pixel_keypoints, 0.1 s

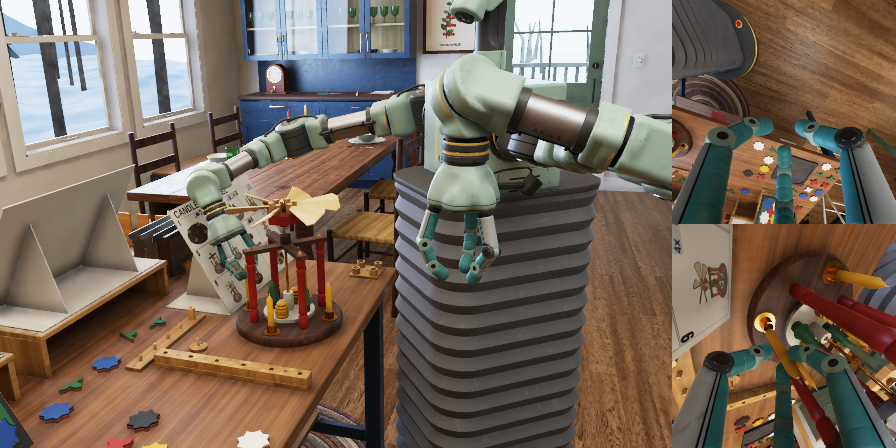R -222 117 1486, 43 90 0, 70 -34 -63, 18, tips 0 -23 147, 13 7 148, -12 6 148. L 170 62 831, 2 95 30, 55 24 -80, 30, tips 0 23 147, 20 -11 146, -20 -11 147. Base. Camera 672, -3 -95 -30

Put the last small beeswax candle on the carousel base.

R389507502407575498413572505i490499496m510498496 L626438500637575498609557502t500501500i501499501m500500500 B500500500
